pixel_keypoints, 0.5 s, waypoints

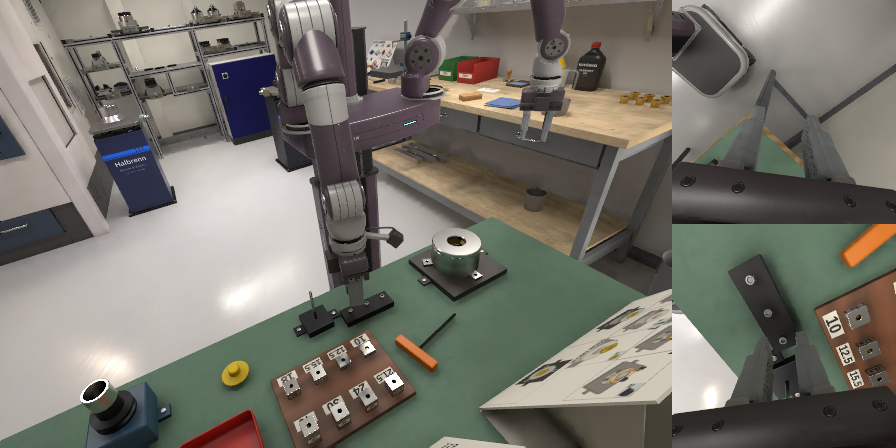R 39 144 683, 12 84 54, 18 51 -84, 26. L 554 -250 926, 11 83 55, 90 14 -40, 40. Base. Camera 1420, -12 -83 -54

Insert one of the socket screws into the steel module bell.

R511559541514612537519635539 L705299500 B500500500
